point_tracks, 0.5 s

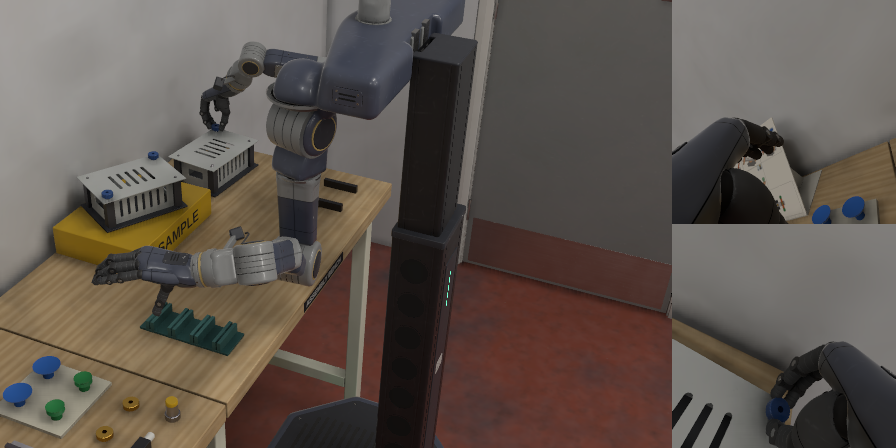R -316 -262 2355, -3 85 53, -84 -31 45, 17, tips 14 32 124, 24 64 125, 6 63 125, -10 42 56, -22 41 51. L -355 115 1535, -67 61 43, 74 59 32, 96, tips 15 12 123, 21 -106 124, 4 -106 125, -13 -107 122, -28 -104 102. Base. Camera 2009, 4 -84 -54
0: (213.8, 81.9, 2.291)
1: (221.0, 126.0, 2.347)
2: (210.3, 122.4, 2.363)
3: (0.014, 0.032, 0.124)
4: (0.024, 0.064, 0.125)
5: (0.006, 0.063, 0.125)
6: (-0.010, 0.042, 0.056)
7: (-0.022, 0.041, 0.051)
10: (170.5, 248.5, 1.483)
11: (156.5, 308.5, 1.553)
12: (101.7, 270.6, 1.516)
13: (0.015, 0.012, 0.123)
14: (0.021, -0.106, 0.124)
15: (0.004, -0.106, 0.125)
16: (-0.013, -0.107, 0.122)
17: (-0.028, -0.104, 0.102)
base: (0.000, 0.000, 0.000)

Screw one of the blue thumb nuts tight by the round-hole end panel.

0: (213.2, 81.9, 2.290)
1: (214.5, 125.8, 2.346)
2: (215.6, 122.2, 2.364)
3: (0.017, 0.042, 0.121)
4: (0.023, 0.059, 0.123)
5: (0.006, 0.057, 0.123)
7: (-0.021, 0.041, 0.051)
10: (170.2, 248.8, 1.483)
11: (156.3, 308.8, 1.553)
12: (101.4, 270.9, 1.516)
